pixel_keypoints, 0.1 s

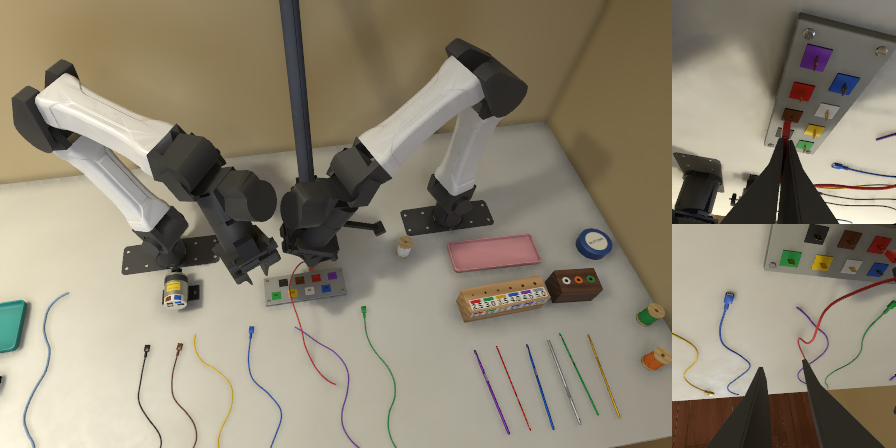R -139 88 804, 32 81 49, 83 -49 26, 26. L -45 74 892, -49 56 66, 18 81 -56, 3. Camera 840, 1 -56 -83

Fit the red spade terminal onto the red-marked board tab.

R390490500408584500431563500 L507505500477562503476550499
